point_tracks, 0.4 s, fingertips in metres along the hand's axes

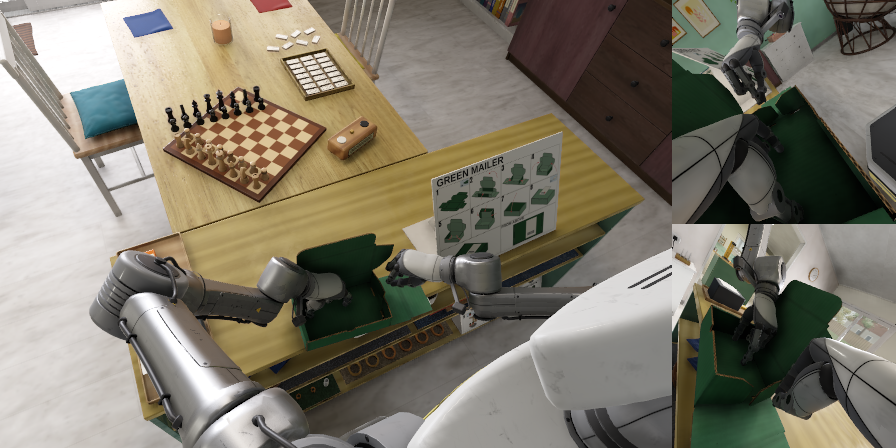R 141 142 1090, -40 40 82, -84 -53 -15, 0, tips 17 42 135, 18 55 136, 7 48 73, -11 45 65. L -17 213 1088, -4 60 80, -91 31 -27, 52, tips 11 -3 134, 16 -96 135, 7 -47 75, -11 -44 67. Base. Camera 1779, 6 -57 -82
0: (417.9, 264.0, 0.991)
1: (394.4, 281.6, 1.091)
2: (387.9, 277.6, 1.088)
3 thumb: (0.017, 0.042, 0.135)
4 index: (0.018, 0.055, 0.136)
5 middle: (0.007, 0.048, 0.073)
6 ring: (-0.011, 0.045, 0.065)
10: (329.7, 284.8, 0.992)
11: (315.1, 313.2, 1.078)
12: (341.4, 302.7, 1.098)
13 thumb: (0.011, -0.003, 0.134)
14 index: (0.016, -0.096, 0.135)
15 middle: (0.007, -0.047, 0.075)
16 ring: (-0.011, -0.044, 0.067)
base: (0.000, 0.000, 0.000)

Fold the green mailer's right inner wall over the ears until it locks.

0: (412.2, 273.4, 1.018)
1: (389.9, 289.3, 1.119)
2: (383.6, 285.1, 1.116)
3 thumb: (0.018, 0.047, 0.133)
4 index: (0.019, 0.051, 0.134)
5 middle: (0.007, 0.047, 0.073)
10: (327.9, 288.2, 1.001)
11: (317.3, 314.9, 1.090)
12: (337.8, 306.6, 1.105)
13 thumb: (0.011, -0.008, 0.134)
14 index: (0.016, -0.094, 0.135)
15 middle: (0.007, -0.047, 0.076)
